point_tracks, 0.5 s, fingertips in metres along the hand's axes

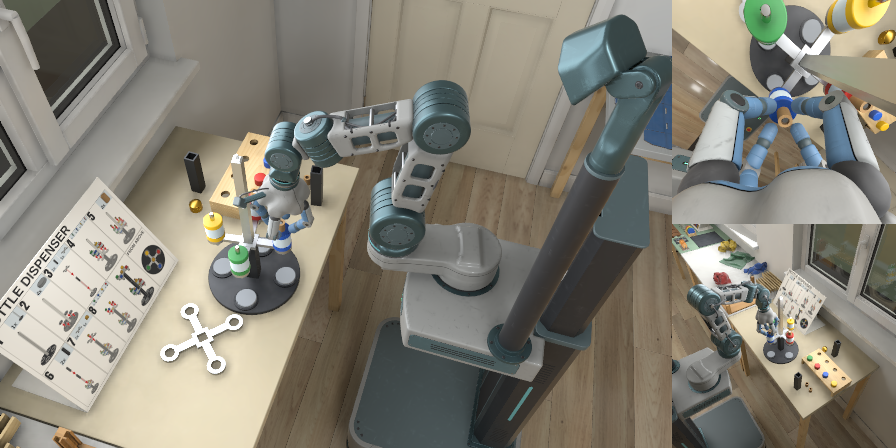R -121 -2 1334, -11 54 83, 29 -78 55, 34, tips 0 -27 157, 27 0 157, 0 26 157, -26 0 157. Base. Camera 1281, 2 -62 -78
0: (282.5, 190.4, 1.234)
1: (276.1, 231.7, 1.319)
2: (284.4, 212.8, 1.349)
3 thumb: (0.000, -0.027, 0.157)
4 index: (0.027, 0.000, 0.157)
5 middle: (0.000, 0.026, 0.157)
6 ring: (-0.026, 0.000, 0.157)
base: (0.000, 0.000, 0.000)

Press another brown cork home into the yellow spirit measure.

0: (284.9, 181.2, 1.221)
1: (278.4, 223.7, 1.306)
2: (286.4, 204.6, 1.335)
3 thumb: (0.000, -0.026, 0.157)
4 index: (0.026, 0.000, 0.157)
5 middle: (0.000, 0.027, 0.157)
6 ring: (-0.027, 0.000, 0.157)
base: (0.000, 0.000, 0.001)
